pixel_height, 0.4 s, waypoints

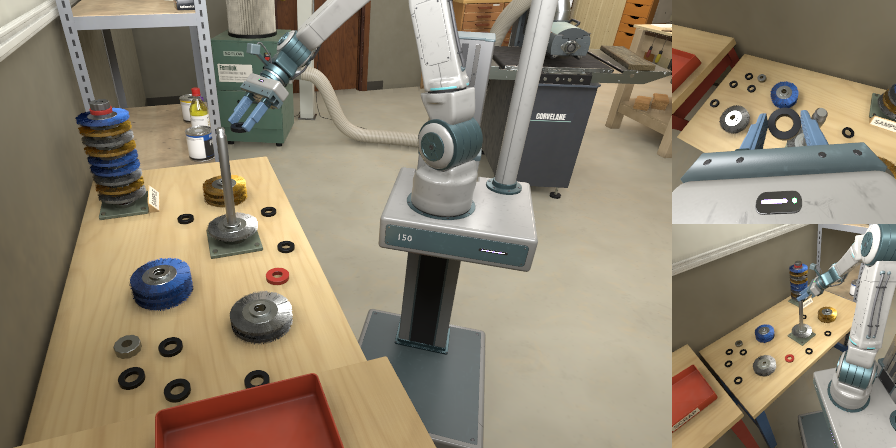R -220 374 1069, -55 63 -54, -70 0 71, 47. Base. Camera 730, 1 52 85, 100 -1 0

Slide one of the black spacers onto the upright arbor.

R219115362501492499490 B500500500
